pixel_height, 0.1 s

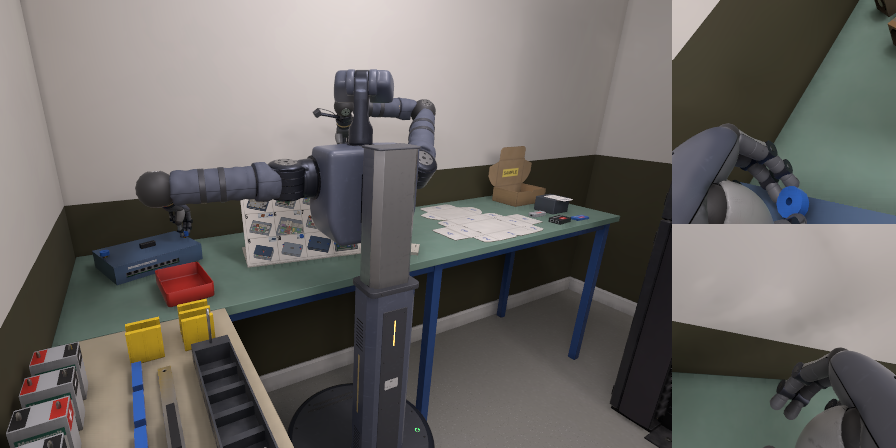R 22 218 1580, 0 100 0, 8 0 100, 30, tips 15 24 124, 24 69 125, 6 69 125, -10 40 66, -21 39 60. L -551 465 1330, -1 100 0, -5 0 -100, 17, tips 16 -31 124, 24 -65 125, 6 -62 125, -10 -40 58, -22 -40 53. Base. Camera 547, 0 31 95, 100 -1 0

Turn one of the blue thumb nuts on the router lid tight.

R340155329t499500500r500500499l500500500 L183231083500544499485t501476491i498513496m500513494r500499499l500499498 B500500500
